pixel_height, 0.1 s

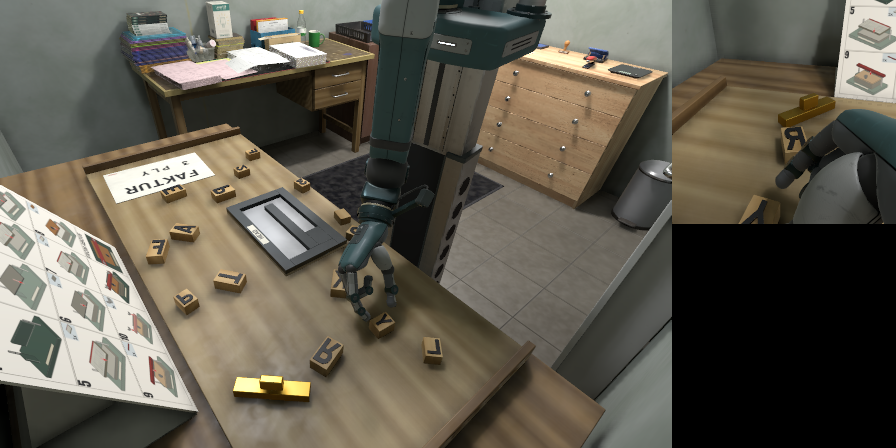R 88 479 396, 35 76 -54, -84 0 -54, 23, tips 15 20 124, 15 73 125, 6 43 74. Camera 534, 3 62 79, 100 -4 0

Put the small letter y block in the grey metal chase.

R380316039499499500494t500504500i500495500m500499500
